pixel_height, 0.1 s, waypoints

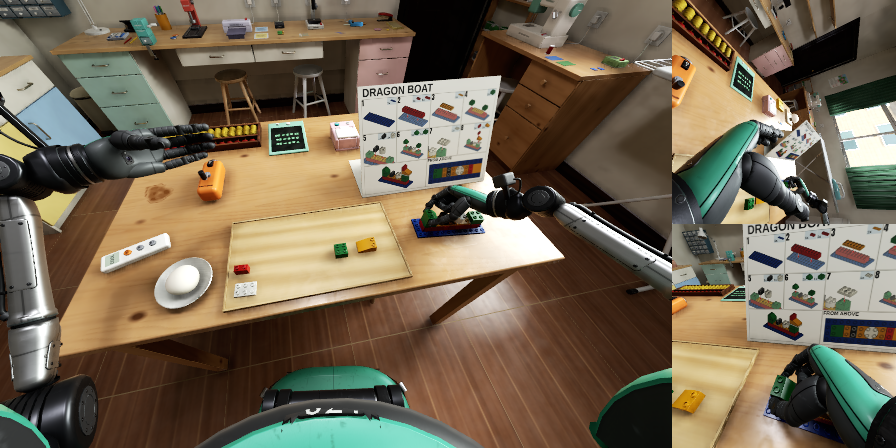R 252 456 377, -63 77 -9, -8 5 100, 17, tips 18 24 124, 16 68 125, 6 45 63, -10 43 56, -22 42 51. L -254 212 348, 99 -13 3, -2 -37 -93, 96, tips 15 12 123, 21 -106 124, 4 -106 125, -13 -107 122, -28 -104 102. Base. Head -2 44. Camera 511, 0 79 61, 100 0 0

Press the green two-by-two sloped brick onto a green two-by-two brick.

R430213064501500500503t501497500i501504500m500500500r500499500l500500500 L184135300 B500500500 E497499
